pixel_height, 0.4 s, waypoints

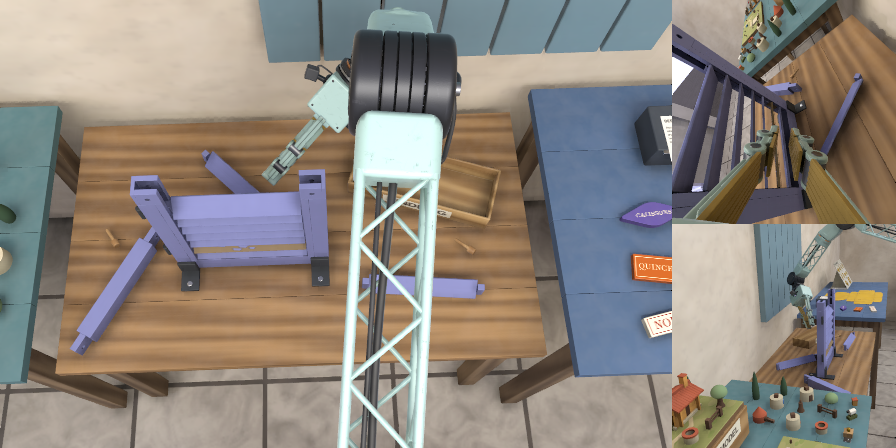R -124 1205 597, -64 63 -44, 20 69 69, 20. Camera 1428, 0 93 37, 100 0 0

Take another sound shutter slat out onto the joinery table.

R265173340497468500500
